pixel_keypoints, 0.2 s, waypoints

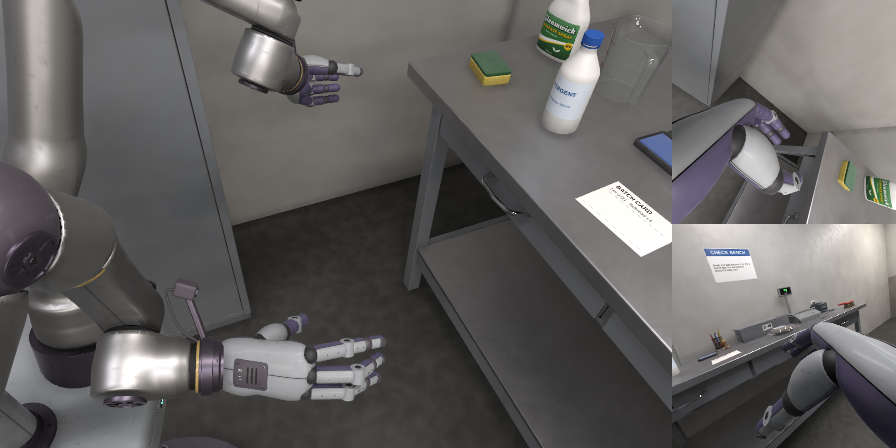R -1 145 659, 64 -10 76, 76 18 -62, 106, tips 16 -12 136, 28 115 137, 5 116 138, -18 116 134. L 12 -270 932, 83 -12 54, 54 -1 -84, 56, tips 17 -15 137, 26 -87 138, 6 -87 138, -15 -87 134. Camera 802, 0 -67 -74

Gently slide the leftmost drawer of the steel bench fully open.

L469309517533302523516317506t500491500i499512500m500512500r501512500
